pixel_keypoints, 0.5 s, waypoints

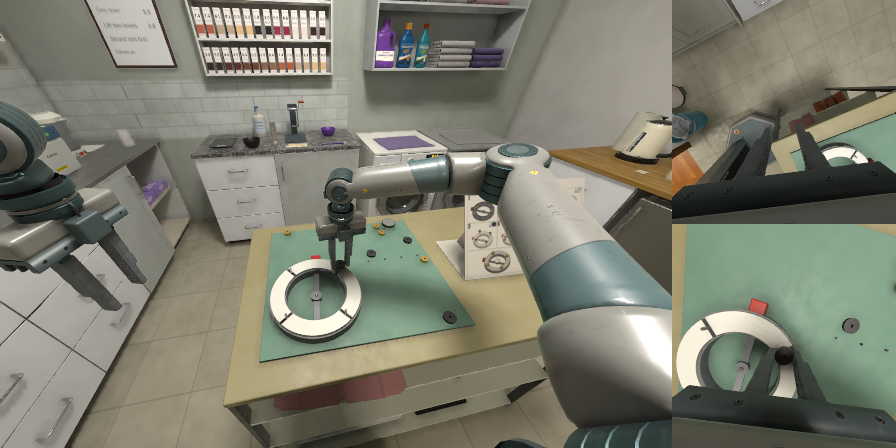R 12 118 685, 0 80 60, 97 -15 20, 33. L -370 115 391, 0 80 60, 9 -60 80, 44. Base. Camera 1416, 0 -80 -60

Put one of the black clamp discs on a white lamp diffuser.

R504517516500562519506560510 L241518500 B500500500
